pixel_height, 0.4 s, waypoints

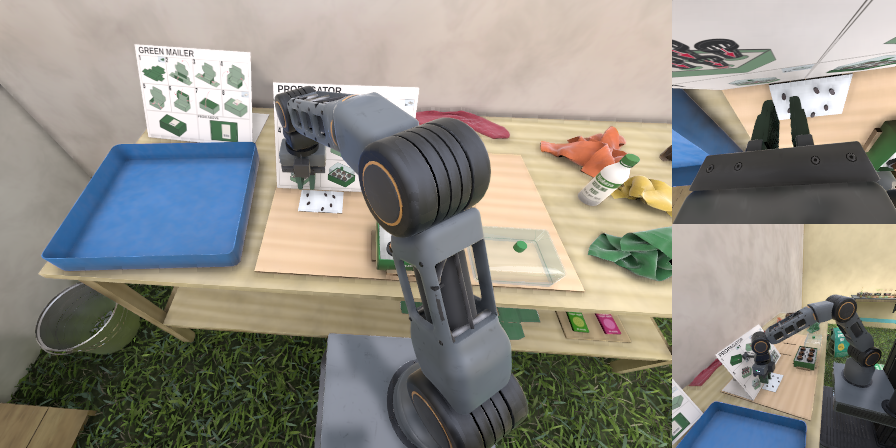R -71 494 488, 0 100 0, 100 0 -3, 17. Base. Camera 553, 0 81 59, 100 0 0

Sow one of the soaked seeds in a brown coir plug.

R307189025500509500496
